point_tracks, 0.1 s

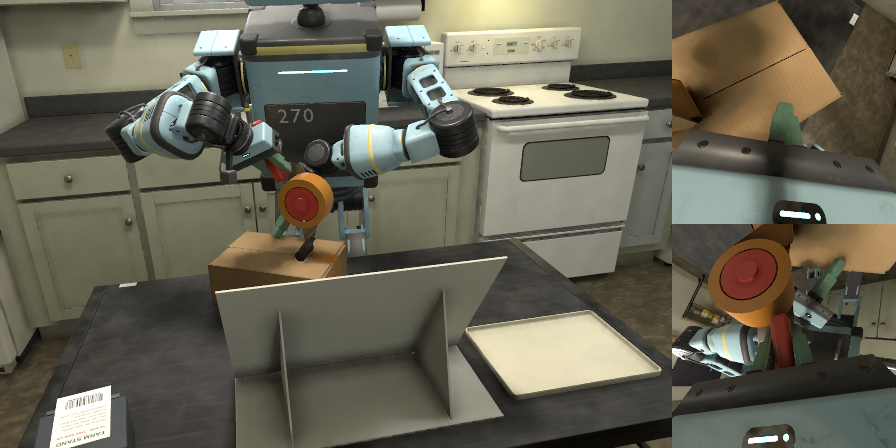R -118 -114 1090, 53 37 76, -84 30 45, 22. L -140 21 1229, -52 85 2, -49 -32 81, 0. Base. Camera 1362, -3 -92 -39
0: (240.6, 140.7, 0.999)
1: (286.9, 165.3, 1.081)
2: (271.1, 172.2, 1.100)
10: (302.5, 188.8, 1.226)
11: (274.4, 230.5, 1.237)
12: (277.8, 233.3, 1.221)
base: (0.000, 0.000, 0.000)

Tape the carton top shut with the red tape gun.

0: (225.4, 142.4, 1.013)
1: (269.2, 167.8, 1.098)
2: (262.0, 171.4, 1.107)
10: (302.1, 191.9, 1.228)
11: (274.6, 233.8, 1.240)
12: (278.0, 236.7, 1.224)
